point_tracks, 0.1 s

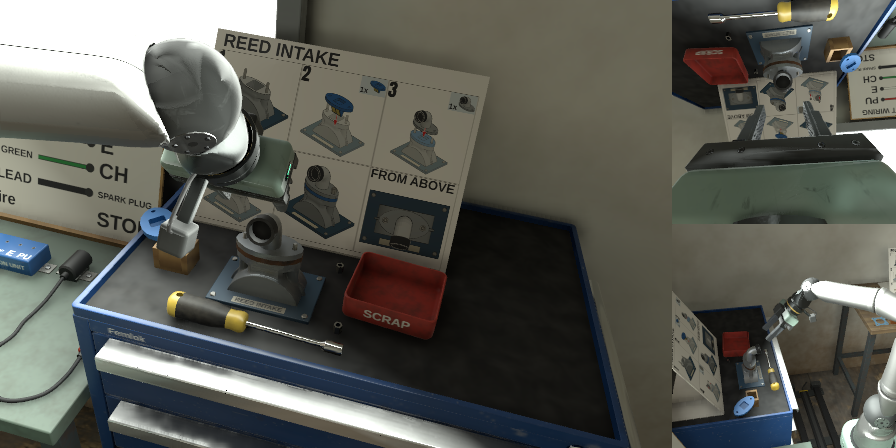R -90 -33 599, 7 25 97, -97 -22 12, 54. Camera 522, 11 -82 -57
0: (223.8, 151.7, 0.483)
1: (285.2, 200.2, 0.595)
2: (220.4, 185.8, 0.604)

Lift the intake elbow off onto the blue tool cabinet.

0: (225.1, 156.9, 0.489)
1: (285.6, 204.0, 0.600)
2: (221.4, 189.8, 0.609)
